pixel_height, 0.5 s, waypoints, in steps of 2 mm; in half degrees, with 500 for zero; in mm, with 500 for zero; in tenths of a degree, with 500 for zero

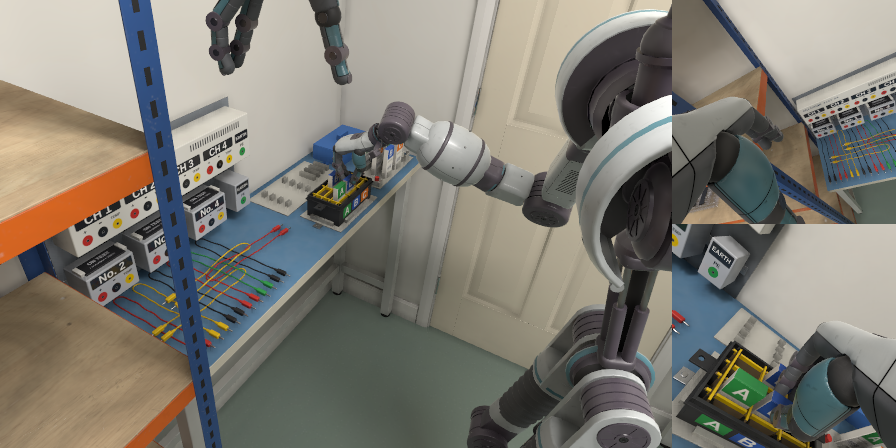R 66 733 1270, -1 98 17, -83 -10 55, 11, tips 22 41 153, 29 72 155, 6 74 154. L -54 199 617, 0 100 0, 96 0 -28, 119, tips 21 14 152, 30 -130 154, 6 -130 154. Base. Camera 1651, 2 58 81, 100 -4 0

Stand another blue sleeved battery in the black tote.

R347175459500500500510t500494500i500506500m500506500 Lt500500500m500500500 B500500500
